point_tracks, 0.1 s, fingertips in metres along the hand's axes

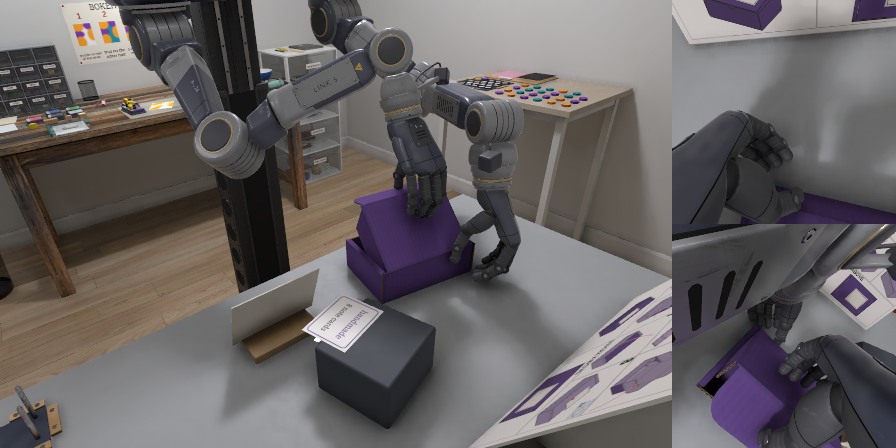R 136 -49 748, -12 73 68, 55 62 -57, 61, tips 15 8 125, 21 84 125, 4 84 126, -13 84 122, -27 85 109. L 224 69 723, -51 75 42, -79 -60 13, 30, tips 15 -25 124, 21 -69 125, 4 -70 125, -12 -70 121, -28 -72 109. Base. Camera 473, -5 -87 -50
0: (431.1, 135.6, 0.666)
1: (397.8, 181.8, 0.771)
2: (428.0, 208.8, 0.725)
3 thumb: (0.015, 0.008, 0.125)
4 index: (0.021, 0.084, 0.125)
5 middle: (0.004, 0.084, 0.126)
6 ring: (-0.013, 0.084, 0.122)
7 little: (-0.027, 0.085, 0.109)
10: (515.8, 209.6, 0.672)
11: (455.1, 254.8, 0.726)
12: (479.4, 272.8, 0.720)
13 thumb: (0.015, -0.025, 0.124)
14 index: (0.021, -0.069, 0.125)
15 middle: (0.004, -0.070, 0.125)
16 ring: (-0.012, -0.070, 0.121)
17 little: (-0.028, -0.072, 0.109)
base: (0.000, 0.000, 0.000)

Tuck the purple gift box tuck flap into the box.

0: (420.5, 135.4, 0.685)
1: (396.6, 188.8, 0.780)
2: (424.5, 208.5, 0.732)
3 thumb: (0.015, 0.015, 0.125)
4 index: (0.021, 0.082, 0.125)
5 middle: (0.004, 0.083, 0.126)
6 ring: (-0.013, 0.080, 0.122)
7 little: (-0.027, 0.082, 0.109)
10: (515.7, 209.7, 0.672)
11: (454.9, 254.8, 0.726)
12: (479.2, 272.9, 0.720)
